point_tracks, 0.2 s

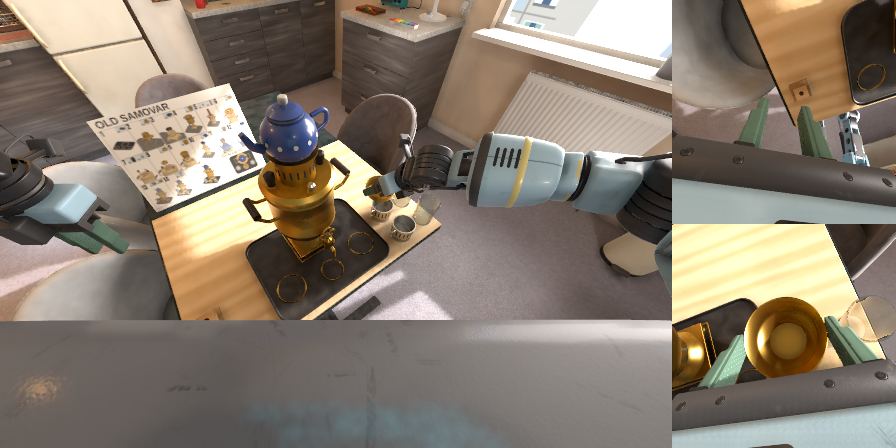R 131 -109 646, -28 1 96, 89 -38 27, 90. L -384 36 374, 1 58 81, 100 -2 0, 34. Base. Head 0 54. Camera 1376, 0 -58 -81
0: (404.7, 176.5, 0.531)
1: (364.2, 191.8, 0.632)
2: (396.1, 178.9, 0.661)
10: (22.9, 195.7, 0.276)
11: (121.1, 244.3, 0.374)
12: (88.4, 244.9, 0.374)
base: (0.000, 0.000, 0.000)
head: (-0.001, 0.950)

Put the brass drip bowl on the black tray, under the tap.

0: (409.2, 193.1, 0.507)
1: (366.7, 208.5, 0.604)
2: (394.3, 193.1, 0.636)
10: (23.2, 195.9, 0.276)
11: (121.3, 244.4, 0.374)
12: (88.6, 245.0, 0.374)
